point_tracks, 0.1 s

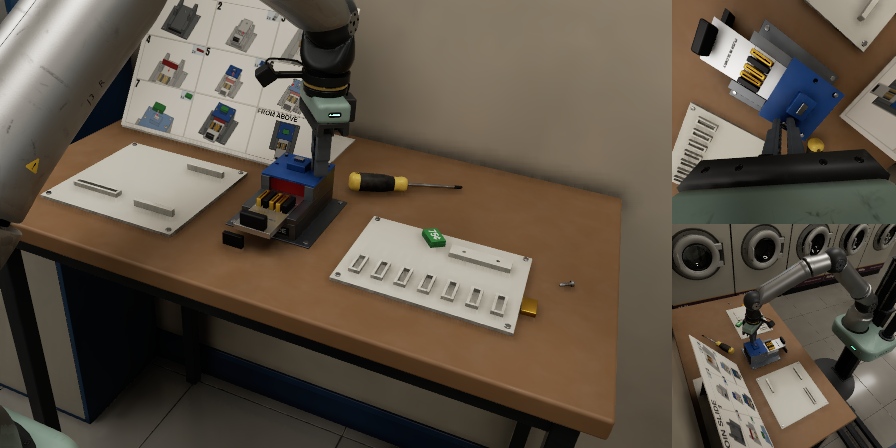R -25 -89 969, -8 85 52, -28 -52 81, 7. Camera 513, 7 -85 -52
0: (323.9, 90.4, 0.906)
1: (320.9, 169.1, 0.957)
2: (316.3, 161.2, 0.980)

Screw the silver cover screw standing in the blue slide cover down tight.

0: (324.5, 91.3, 0.906)
1: (321.7, 172.4, 0.951)
2: (317.1, 160.0, 0.986)
